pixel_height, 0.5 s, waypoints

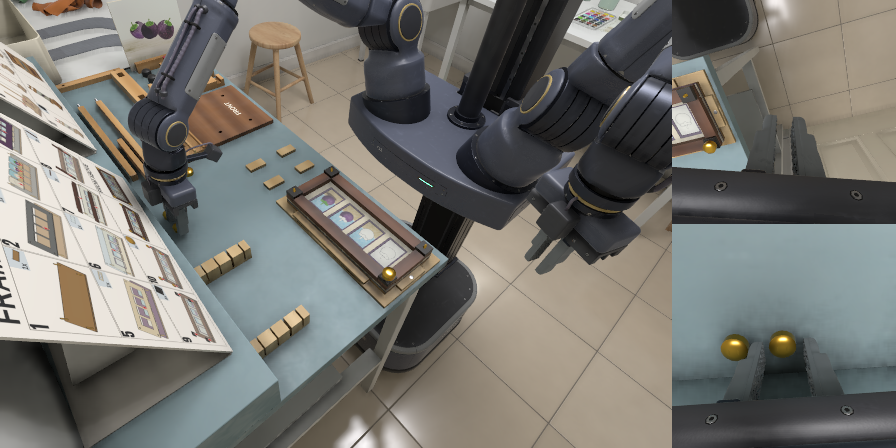R -277 610 496, -9 99 -8, 67 0 -74, 34. L 315 419 303, -1 100 -1, 37 0 -93, 13. Base. Camera 634, 5 77 64, 100 -7 0

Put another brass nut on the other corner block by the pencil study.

R177223016500500500479 L540258215 B500500500
